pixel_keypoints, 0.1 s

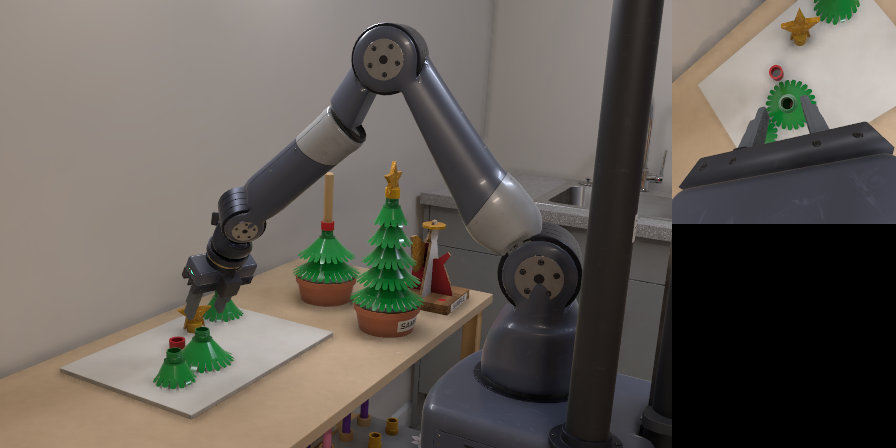R -228 146 1359, -36 72 60, 78 -12 61, 48. Base. Camera 588, 3 -97 -24

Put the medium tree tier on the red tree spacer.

R388556502352632502386621502 B500500500
